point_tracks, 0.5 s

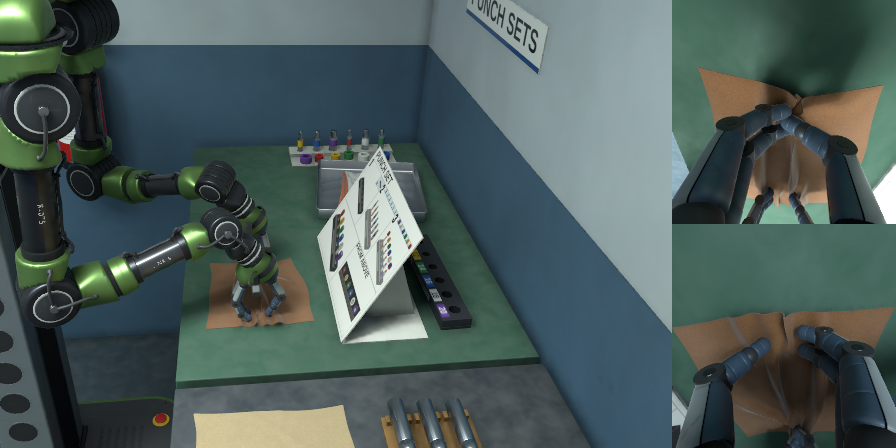R -173 195 1508, -4 85 52, -99 5 -16, 28, tips 0 -23 145, 12 22 146, -12 22 146. L -212 93 1651, -5 85 52, 99 -4 16, 0, tips 0 5 141, 12 -1 142, -12 3 145. Base. Camera 1798, 4 -85 -52
0: (256.1, 266.6, 1.446)
1: (268.0, 310.1, 1.512)
2: (246.2, 311.7, 1.504)
3: (0.000, -0.023, 0.145)
4: (0.012, 0.022, 0.146)
5: (-0.012, 0.022, 0.146)
10: (247.3, 219.0, 1.589)
11: (252.1, 261.1, 1.653)
12: (243.9, 261.4, 1.650)
13: (0.000, 0.005, 0.141)
14: (0.012, -0.001, 0.142)
15: (-0.012, 0.003, 0.145)
base: (0.000, 0.000, 0.000)

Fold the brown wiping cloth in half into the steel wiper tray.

0: (255.9, 268.2, 1.448)
1: (261.2, 312.1, 1.512)
2: (252.1, 312.7, 1.508)
3: (0.000, -0.002, 0.138)
4: (0.012, 0.003, 0.140)
5: (-0.012, 0.003, 0.141)
10: (247.6, 219.2, 1.589)
11: (252.4, 261.2, 1.653)
12: (244.1, 261.6, 1.650)
13: (0.000, -0.007, 0.135)
14: (0.012, 0.007, 0.138)
15: (-0.012, 0.017, 0.137)
